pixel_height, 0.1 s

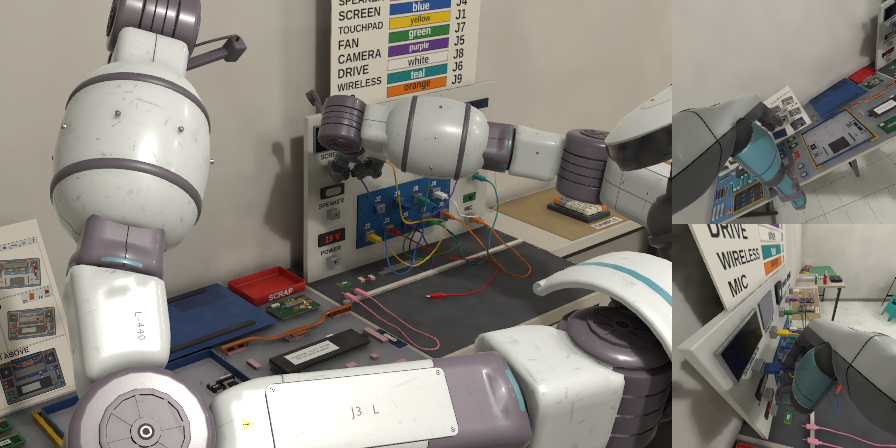R 36 646 1841, -31 82 48, 83 -1 56, 0, tips 24 43 133, 27 72 136, 9 55 93. L -242 405 1097, 0 100 0, 63 0 -78, 119, tips 21 14 152, 30 -130 154, 6 -130 154. Base. Camera 887, 1 38 93, 100 -1 0

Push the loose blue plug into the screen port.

R348176243499502501500t500503500i501495500m500500500 L132190482 B500500500
